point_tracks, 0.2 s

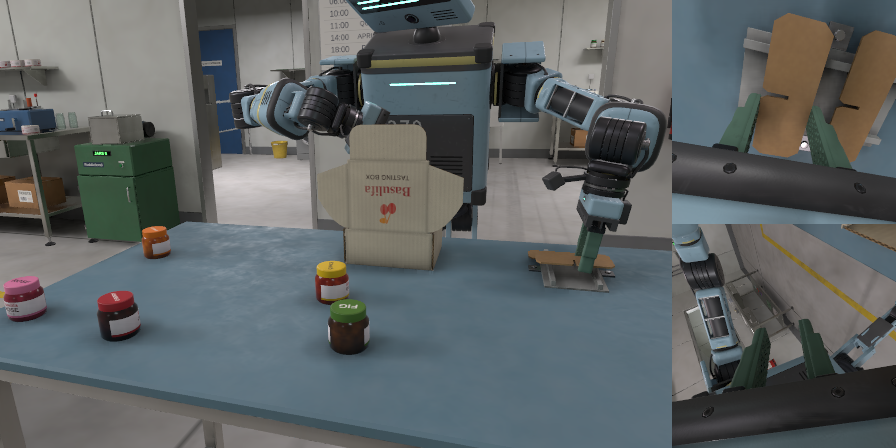R 151 -160 1078, 90 35 26, -41 87 27, 30. L 431 62 879, -10 94 32, 31 -28 91, 45. Base. Camera 355, -3 -96 -28
0: (355.7, 125.7, 1.047)
1: (411.1, 137.4, 1.071)
2: (400.6, 158.6, 1.085)
10: (601.2, 192.5, 0.841)
11: (580.3, 252.6, 0.909)
12: (585.5, 265.5, 0.849)
base: (0.000, 0.000, 0.000)

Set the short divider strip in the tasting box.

0: (355.7, 125.7, 1.047)
1: (411.1, 137.4, 1.072)
2: (400.6, 158.6, 1.085)
10: (593.1, 171.1, 0.861)
11: (571.8, 233.6, 0.921)
12: (573.2, 241.2, 0.867)
